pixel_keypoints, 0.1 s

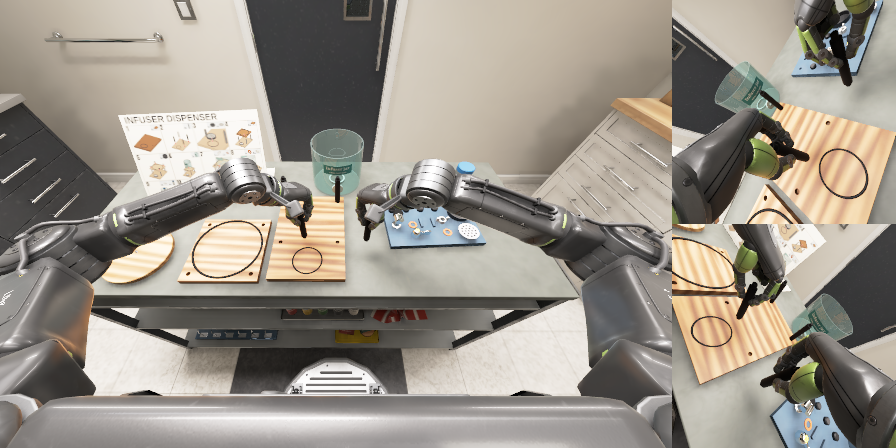R 82 -5 570, 0 62 78, -58 -64 50, 8, tips 15 33 124, 24 54 125, 6 59 125, -10 43 56, -22 41 51. L -93 -14 601, -1 62 78, -57 64 -51, 10, tips 15 -33 124, 24 -57 125, 6 -59 125, -10 -42 56, -22 -41 51. Base. Head 0 52. Camera 602, 0 -62 -78

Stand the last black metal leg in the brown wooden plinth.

R538443502534499505528491498t500510497i498497499m500493497r500500500l500500500 L459440501463494505467486497t501490497i499505498m500504498r500500500l501500500 B499542500 E500500
